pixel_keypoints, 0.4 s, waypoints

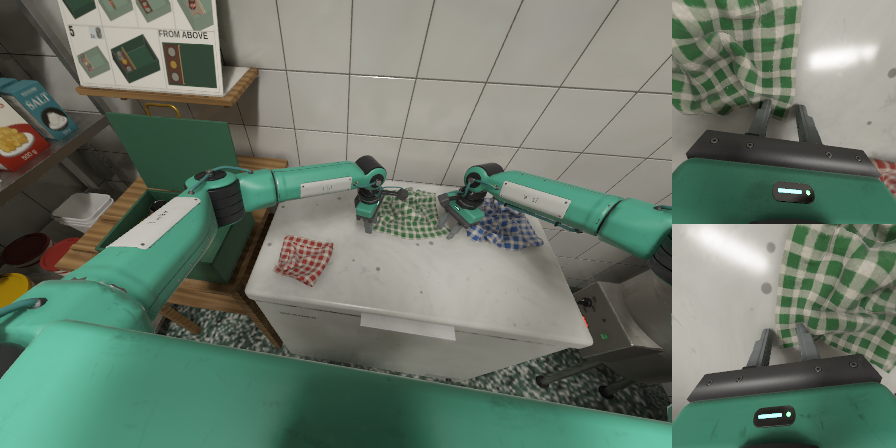R 349 21 795, -16 67 72, -45 -70 55, 36. L 114 3 809, 13 66 74, -43 71 -56, 36. Base. Head 9 52. Camera 653, 0 -62 -79

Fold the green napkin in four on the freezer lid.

R628468502613517505603502498 L533459500532507503537493497 B500500500
